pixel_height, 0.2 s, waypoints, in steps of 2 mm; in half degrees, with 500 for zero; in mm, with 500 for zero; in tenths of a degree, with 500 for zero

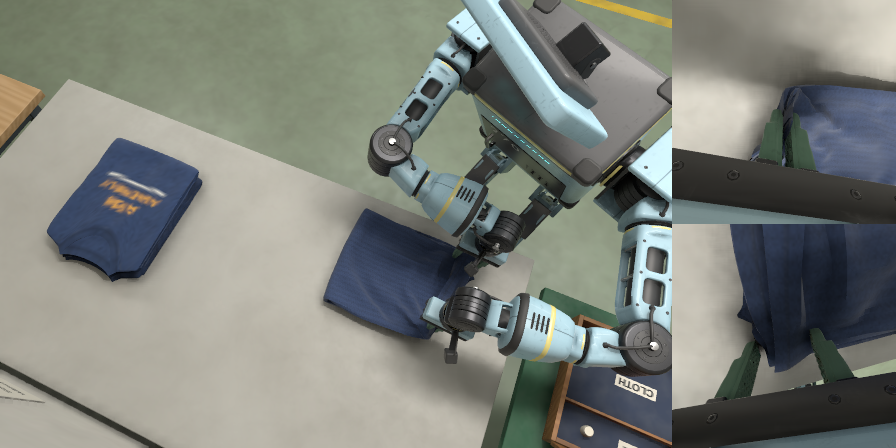R 342 1156 427, -12 99 7, -90 -14 41, 55. L 232 1116 244, -14 99 6, -90 -16 42, 5. Base. Camera 1980, 0 91 41, 100 0 0

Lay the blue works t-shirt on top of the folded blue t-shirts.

R466258410500500500500 L433325432500500500495 B500500500
